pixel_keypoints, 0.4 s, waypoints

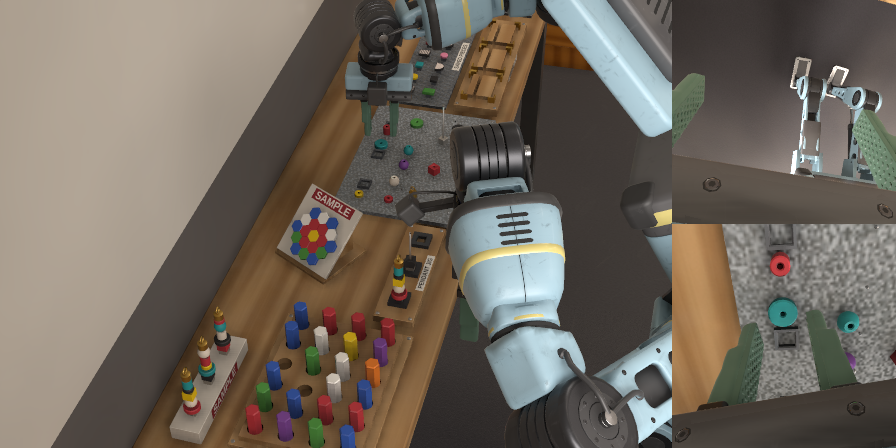R 79 -169 1963, 5 75 66, 99 4 -13, 33. L 171 84 1329, 5 75 66, 30 -64 71, 110. Base. Camera 2040, -5 -75 -66

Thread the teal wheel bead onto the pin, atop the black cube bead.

R543289510529373510559375510 L646491500 B500500500
